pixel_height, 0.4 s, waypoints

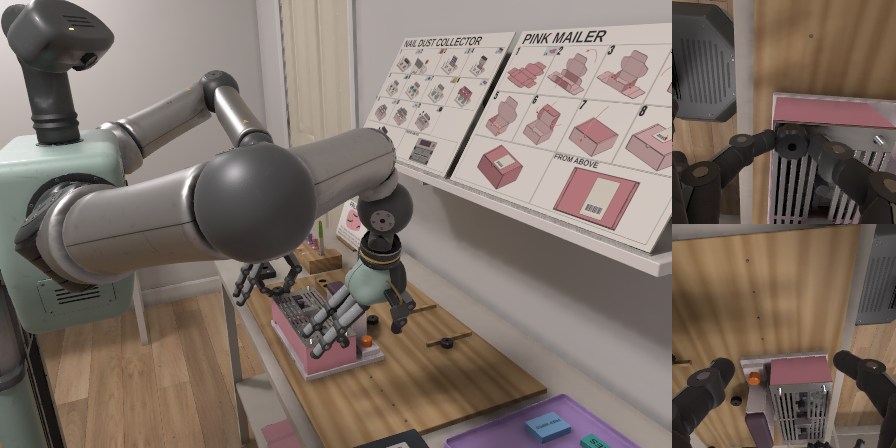R 38 439 740, -9 97 23, -93 1 -38, 74, tips 0 -47 145, 23 102 129, 0 45 146, -23 102 129. L -157 507 1053, -1 100 0, 93 1 38, 20, tips 0 25 144, 23 -82 144, 0 -12 146, -23 -83 143. Base. Camera 614, -1 32 95, 100 4 0

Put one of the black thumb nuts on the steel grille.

R370331175500500500501t500500500i500499501m500500500r500500500 L274288107500500500504t500502500i500500500m500498500r500499500
